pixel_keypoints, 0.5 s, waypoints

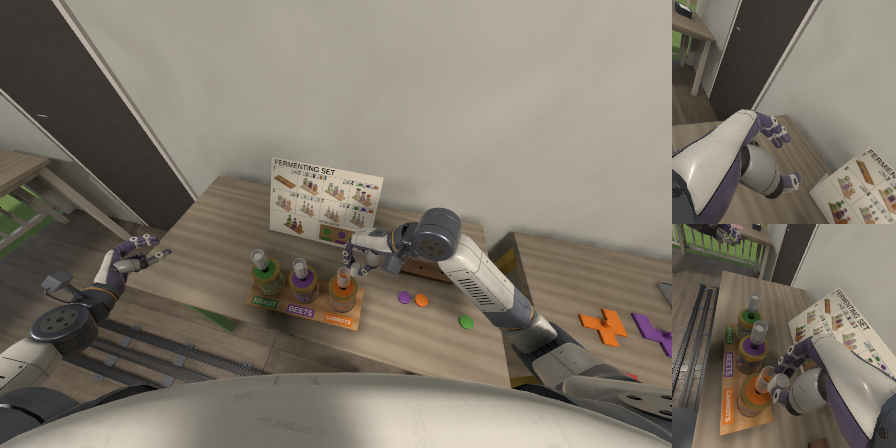R 50 104 550, -21 72 66, -71 -58 41, 17, tips 15 30 124, 24 62 125, 6 64 125, -10 42 59, -22 40 54. L -461 59 581, 56 -38 73, 80 47 -37, 45, tips 15 -17 125, 23 -77 125, 6 -76 125, -10 -40 66, -22 -39 60. Base. Head 0 52. Camera 769, 0 -62 -79

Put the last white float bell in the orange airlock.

R521509517512564521505555509t501506498i500498500m500497499r500500500l500500500 L261569499t500500500i500500500m500500500r500500501l500500500 B500500500
